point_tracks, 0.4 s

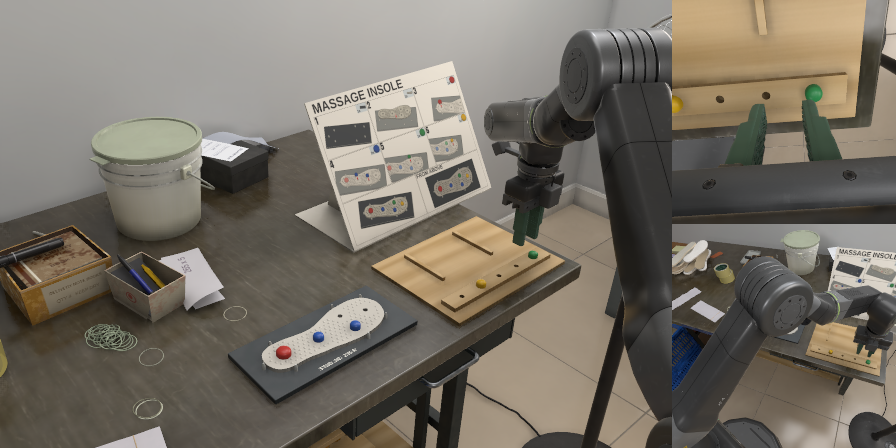R 348 20 1248, -1 86 50, 77 -31 55, 29. Base. Camera 1473, 0 -86 -51
0: (534.9, 174.8, 1.187)
1: (516.4, 238.2, 1.234)
2: (533.1, 229.5, 1.261)
base: (0.000, 0.000, 0.000)

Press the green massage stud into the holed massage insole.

0: (545.4, 183.0, 1.214)
1: (527.0, 244.5, 1.262)
2: (543.1, 235.8, 1.289)
